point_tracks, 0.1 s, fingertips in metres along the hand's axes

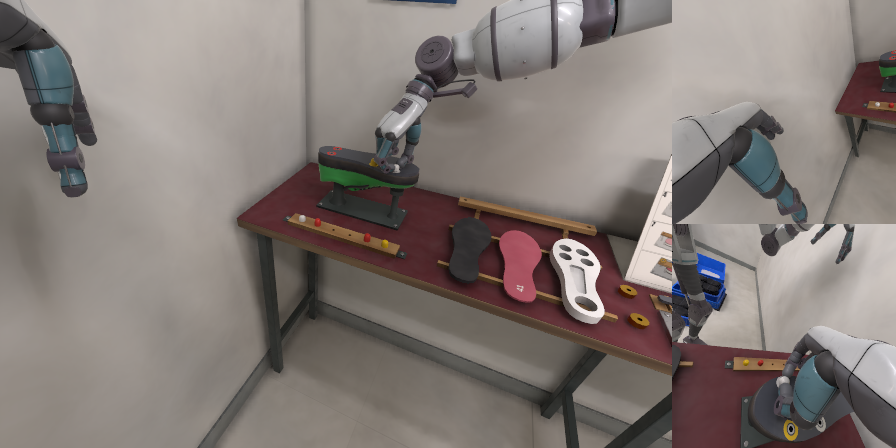R 138 -130 784, -2 82 57, -83 31 -46, 2, tips 24 40 132, 28 72 135, 9 54 80. L -298 -81 373, -4 82 58, 50 51 -69, 119, tips 21 13 152, 30 -130 154, 6 -130 154. Base. Camera 497, 4 -82 -58
0: (398.7, 118.7, 0.715)
1: (395.7, 167.6, 0.789)
2: (388.8, 169.8, 0.778)
3 thumb: (0.024, 0.040, 0.132)
4 index: (0.028, 0.072, 0.135)
5 middle: (0.009, 0.054, 0.080)
10: (20.2, 31.4, 0.304)
11: (70.9, 177.9, 0.325)
12: (77.0, 132.9, 0.421)
13 thumb: (0.021, 0.013, 0.152)
14 index: (0.030, -0.130, 0.154)
15 middle: (0.006, -0.130, 0.154)
base: (0.000, 0.000, 0.000)

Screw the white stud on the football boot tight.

0: (400.2, 118.6, 0.716)
1: (396.7, 168.2, 0.787)
2: (388.7, 168.8, 0.783)
3 thumb: (0.025, 0.045, 0.131)
4 index: (0.028, 0.067, 0.133)
5 middle: (0.009, 0.055, 0.079)
10: (19.8, 31.5, 0.304)
11: (70.2, 178.0, 0.325)
12: (76.5, 133.0, 0.421)
